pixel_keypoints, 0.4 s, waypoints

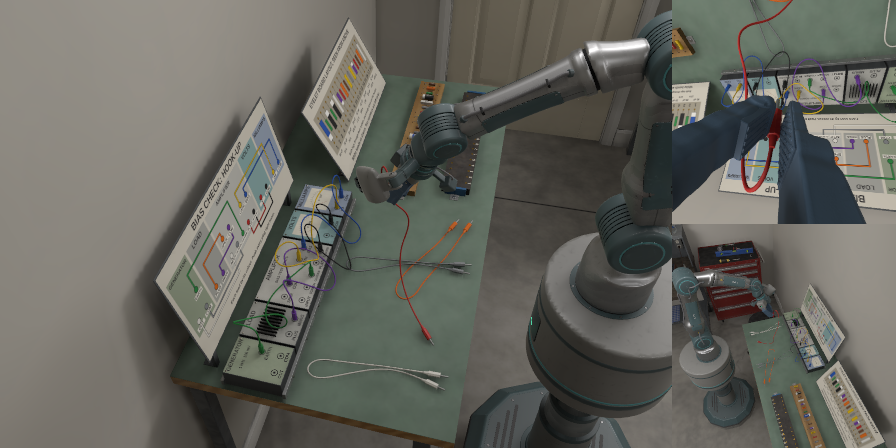R 118 -59 1342, -26 40 88, -66 58 -47, 10. Base. Camera 1328, -5 -68 -73

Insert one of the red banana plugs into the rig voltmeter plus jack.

R535429601523461592516468597
